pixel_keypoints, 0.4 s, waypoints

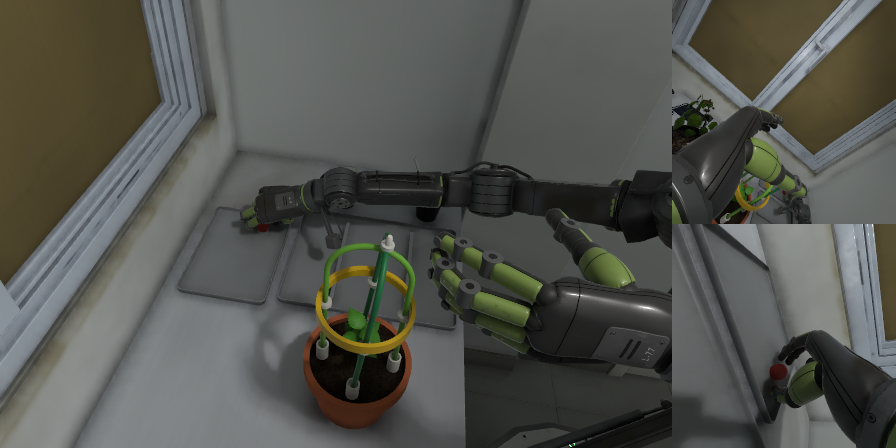R -158 -2 1084, -38 26 89, -92 3 -40, 41, tips 14 19 125, 23 75 125, 6 76 125, -10 40 66, -22 39 60. L 142 9 410, -40 -57 72, 91 -21 35, 96, tips 15 12 123, 21 -106 124, 4 -106 125, -13 -107 122, -28 -104 102. Base. Camera 781, 4 -72 -69

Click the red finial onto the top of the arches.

R443475503434498496423499509t501511499i500489499m500490499r500500500l500500500 L782672501717493501609537501 B500500500
